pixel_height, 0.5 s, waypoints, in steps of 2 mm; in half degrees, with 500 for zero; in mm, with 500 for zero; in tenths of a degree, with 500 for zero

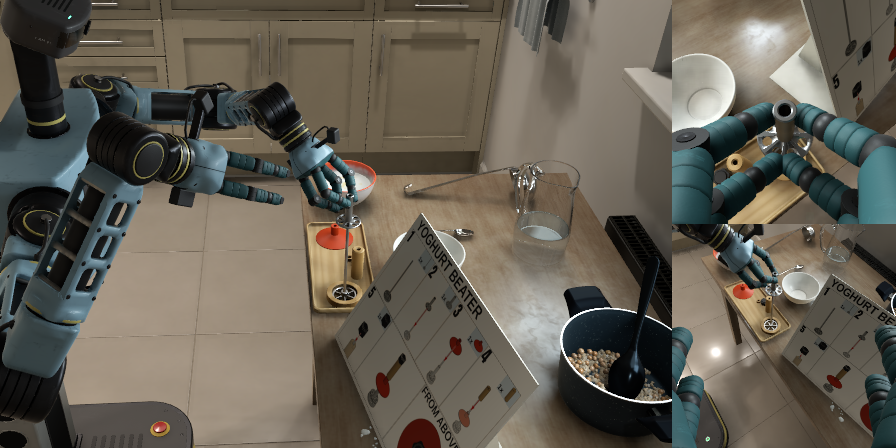R -116 563 906, 46 57 68, 86 -11 -49, 112, tips 19 -66 131, 19 66 131, -19 66 131, -19 -66 131. L 39 800 1205, 61 70 -36, -52 1 -85, 7, tips 19 12 130, 19 -11 130, -19 -6 128, -19 5 128. Base. Camera 1778, 2 58 82, 100 -3 0

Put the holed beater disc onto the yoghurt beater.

R237175608500500500500 L341205486500500500493t500487494i500519490m500514492r500486493 B500500500
